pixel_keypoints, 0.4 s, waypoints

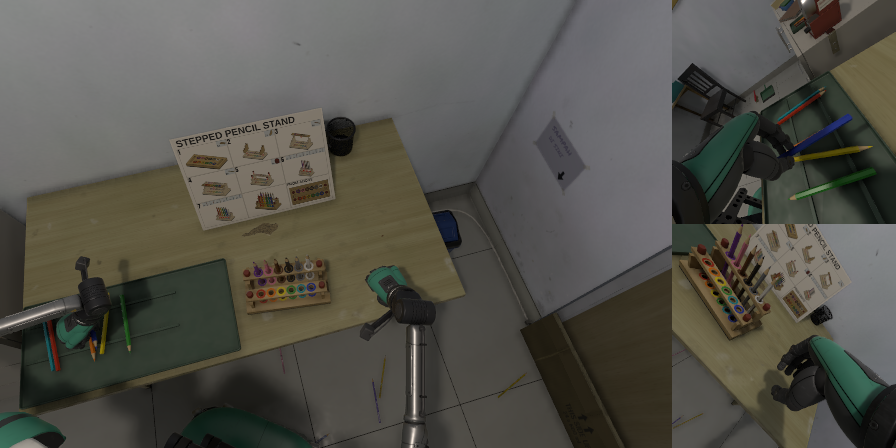R 109 172 1071, 9 38 92, -50 -78 37, 24, tips 15 27 124, 21 66 125, 4 66 126, -13 67 122, -28 69 110. L -608 262 1077, 0 42 91, 90 -39 18, 5, tips 15 -36 125, 24 -57 126, 7 -56 126, -10 -42 58, -22 -41 52. Base. Camera 1937, 1 -44 -90

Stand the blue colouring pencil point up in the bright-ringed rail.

R543584500548615499537589501t500500500i500500500r500499500l500500500 L254621477297631474292639477t501490497i499504499m499505498r499499498l500499499 B500500500
